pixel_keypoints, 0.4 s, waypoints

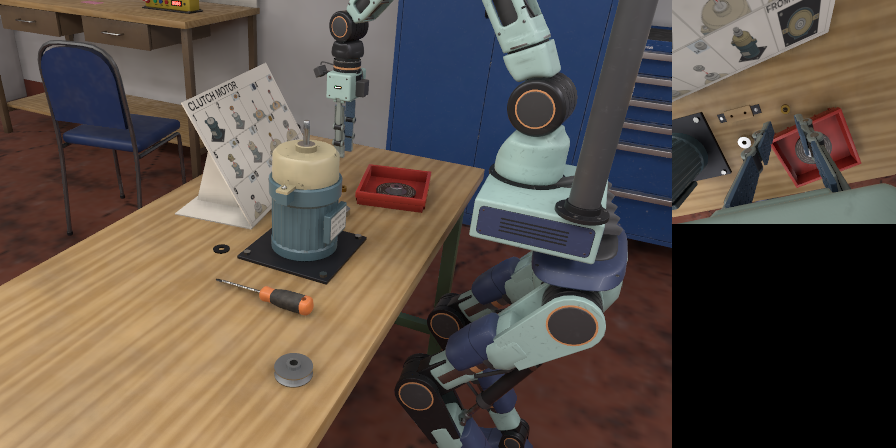R 19 -192 1408, -4 89 46, 41 -40 82, 39. Base. Camera 606, 4 -88 -46

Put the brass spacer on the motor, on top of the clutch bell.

R508369535501443534510430533 B500500500
